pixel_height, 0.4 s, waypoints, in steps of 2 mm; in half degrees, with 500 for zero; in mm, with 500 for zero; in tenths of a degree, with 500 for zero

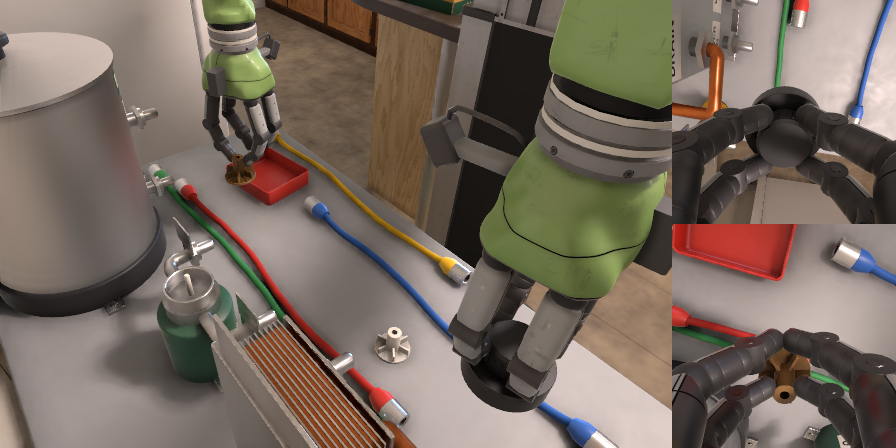R -126 375 612, 0 100 0, 89 0 -45, 0, tips 18 -7 146, 18 7 146, -18 14 147, -18 -14 147. L 123 264 194, 0 100 0, 68 0 74, 14, tips 19 15 145, 18 -15 146, -18 -15 146, -18 16 145. Base. Camera 1275, 1 65 76, 100 -1 0

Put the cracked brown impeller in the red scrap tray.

R262144426501527500500t500502499i500497499m500494498r500506498 L516341506500500500486t499492497i499513495m499514495r499486495 B500500500
